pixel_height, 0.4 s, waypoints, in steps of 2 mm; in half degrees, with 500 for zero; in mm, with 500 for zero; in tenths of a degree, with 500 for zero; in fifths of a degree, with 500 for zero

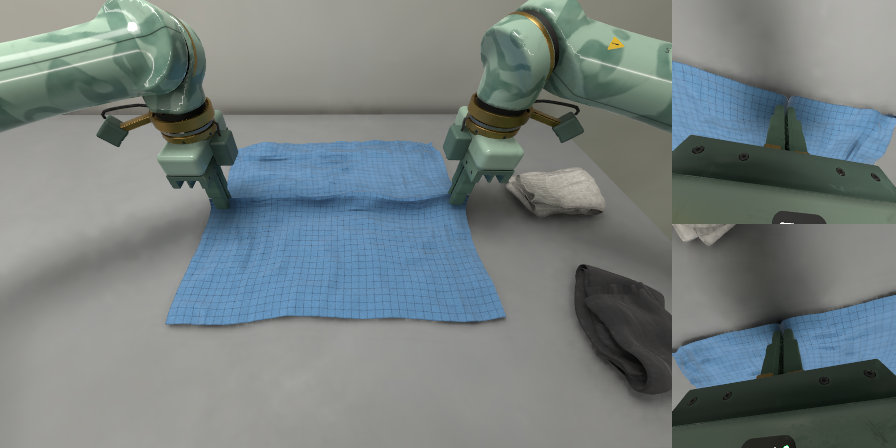R 195 308 320, -2 100 0, -1 0 -100, 2. L -181 309 311, 1 100 0, 1 0 100, 2. Base. Head 0 50. Camera 484, 0 77 64, 100 0 0

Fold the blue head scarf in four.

R465175109500500501503 L213177108500500500498 B500500500
